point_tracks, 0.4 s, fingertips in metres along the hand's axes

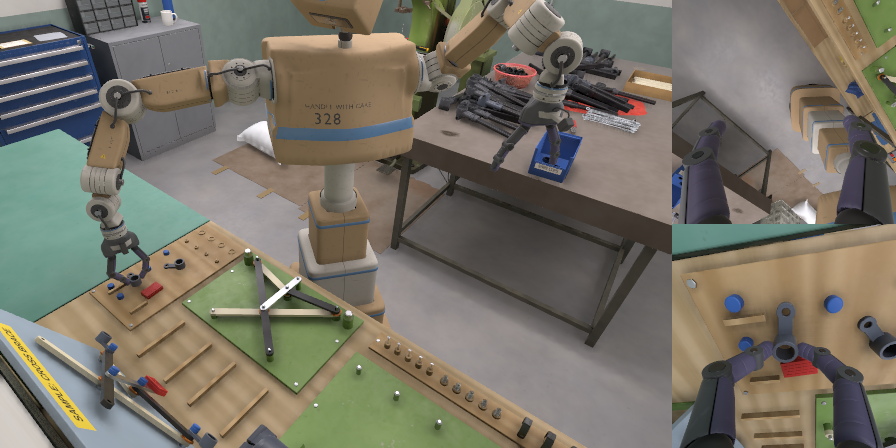R -572 152 1189, 7 85 53, 74 -39 54, 23, tips 0 -19 145, 0 21 146. L 423 -139 940, -3 79 62, -97 12 -20, 126, tips 0 75 146, 0 -74 147. Base. Camera 900, 3 -79 -61
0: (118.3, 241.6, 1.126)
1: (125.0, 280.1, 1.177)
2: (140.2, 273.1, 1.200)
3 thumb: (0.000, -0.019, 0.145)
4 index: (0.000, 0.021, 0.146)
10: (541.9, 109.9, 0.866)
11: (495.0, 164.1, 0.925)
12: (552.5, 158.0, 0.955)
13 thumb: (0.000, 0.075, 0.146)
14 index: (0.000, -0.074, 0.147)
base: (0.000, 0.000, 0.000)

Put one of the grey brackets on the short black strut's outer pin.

0: (139.1, 235.3, 1.093)
1: (147.6, 274.1, 1.148)
2: (157.7, 269.2, 1.164)
3 thumb: (0.000, -0.010, 0.143)
4 index: (0.000, 0.008, 0.143)
10: (542.0, 109.7, 0.867)
11: (495.0, 164.0, 0.926)
12: (552.4, 158.0, 0.955)
